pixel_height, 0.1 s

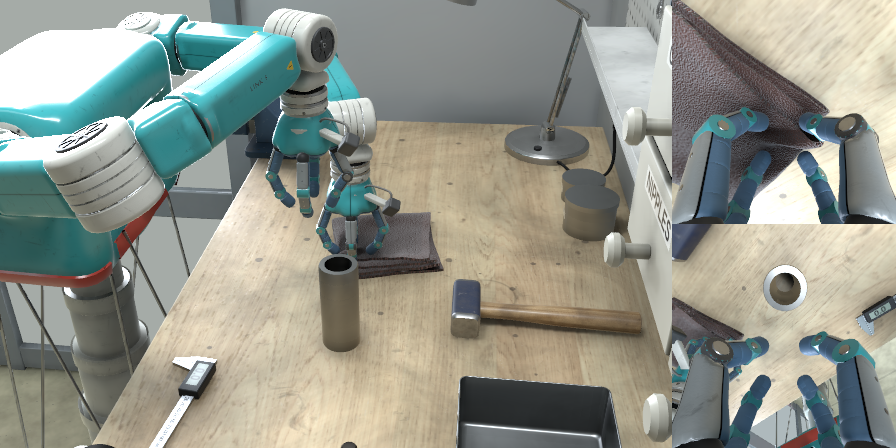R -52 492 925, 0 100 0, -99 0 11, 41, tips 0 -27 123, 27 0 123, 0 27 123, -27 0 123. L 2 662 1073, 0 100 0, -5 0 -100, 40, tips 0 27 123, 27 0 123, 0 -27 123, -27 0 123. Camera 696, -2 50 87, 100 4 0

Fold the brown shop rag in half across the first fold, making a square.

R310197204t500499500i500500500m500500500r500500500 L351241045500500500499t500500500i500500500m500500500r500500500
